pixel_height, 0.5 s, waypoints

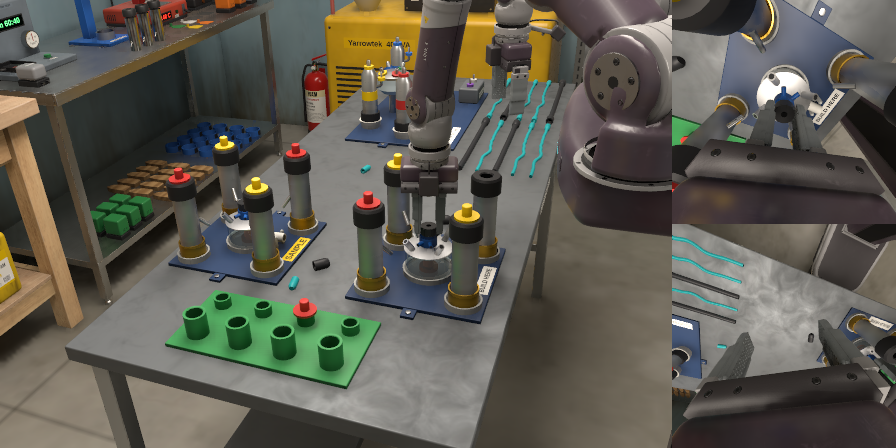R 323 450 1296, 0 100 0, 13 0 -99, 92. L 130 575 1020, 0 100 0, 99 0 -14, 27. Base. Camera 681, -3 48 87, 100 6 0

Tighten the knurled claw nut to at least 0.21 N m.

R506099231500500500500 L428224106500534500494 B500500500
